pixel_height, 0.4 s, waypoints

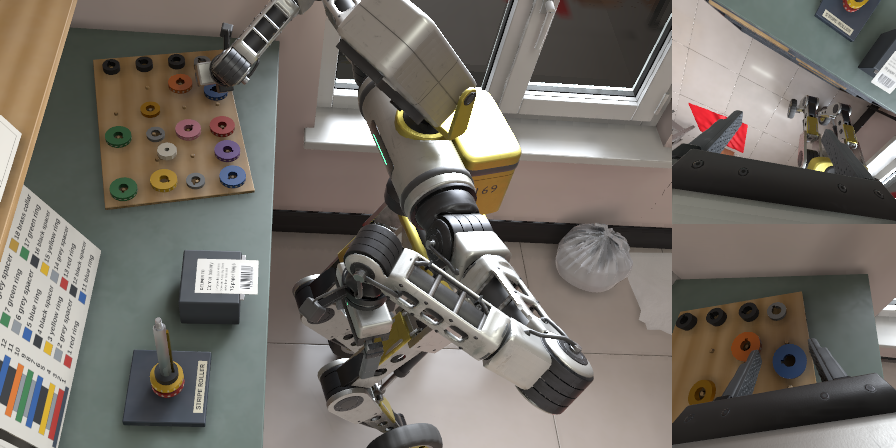R -159 1258 1399, -24 71 67, 94 0 33, 65. L 127 1038 603, 0 100 0, -28 0 96, 110. Base. Camera 1323, 7 78 62, 100 -9 0

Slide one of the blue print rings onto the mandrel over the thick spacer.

R213074064500500500500 L355335285500500500500 B500500501
